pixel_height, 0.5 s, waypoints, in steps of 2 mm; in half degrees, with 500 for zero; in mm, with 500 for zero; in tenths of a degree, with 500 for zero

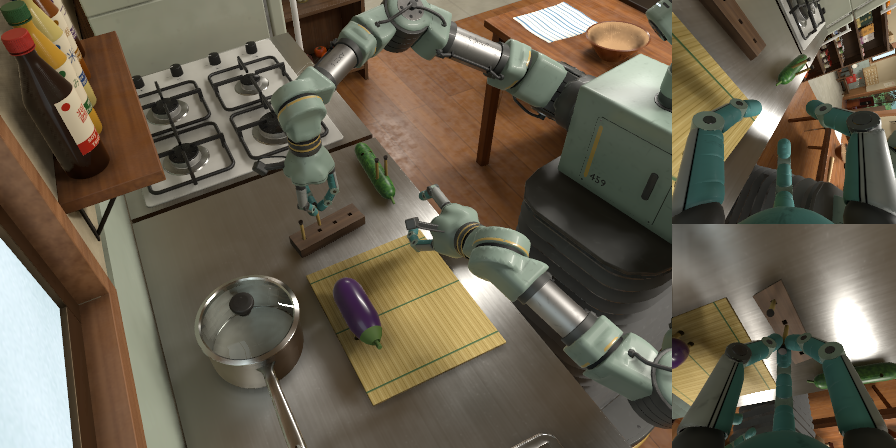R -111 761 756, 0 100 0, 41 0 91, 4, tips 0 -10 148, 9 5 146, -8 5 146. L 107 747 697, -32 47 82, -17 -88 44, 58, tips 0 37 147, 32 -19 147, -32 -18 147. Base. Camera 1770, -7 73 68, 100 9 0

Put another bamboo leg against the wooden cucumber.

R348141523500565500497t500503498i498498498m503498499 L428214512500500500499t500500499i500500500m500500500 B500500500
